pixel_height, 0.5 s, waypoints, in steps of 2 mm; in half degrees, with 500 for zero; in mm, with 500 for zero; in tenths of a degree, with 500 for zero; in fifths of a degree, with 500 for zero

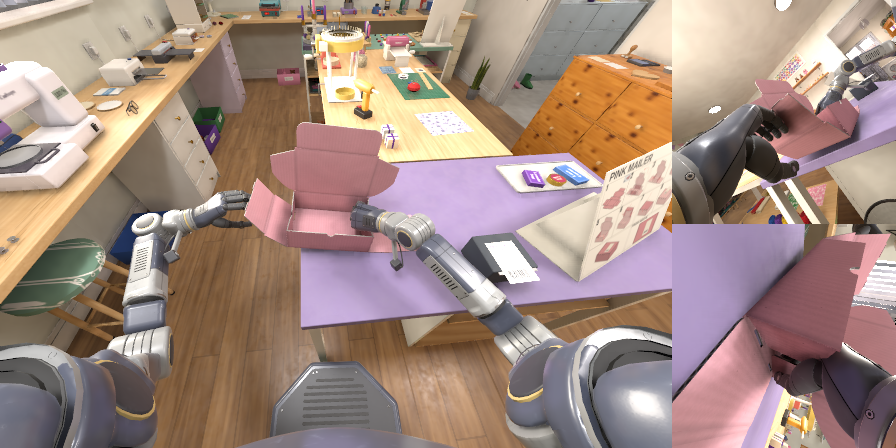R 90 551 471, 11 60 79, -99 6 10, 0, tips 15 37 124, 21 52 125, 4 49 125, -12 49 121, -27 49 109. L -240 483 414, 77 57 30, -54 82 -18, 48, tips 15 -15 124, 21 -78 125, 4 -78 125, -13 -80 122, -28 -81 109. Base. Head -2 51. Camera 1375, 0 78 62, 100 0 0

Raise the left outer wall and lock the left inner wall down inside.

R362217408503500500500t501510497i500495498m501499500r499499500l500500500 L272206455515526500501t500500500i500500500m500499500r500499500l500499500 B500500500 E499500
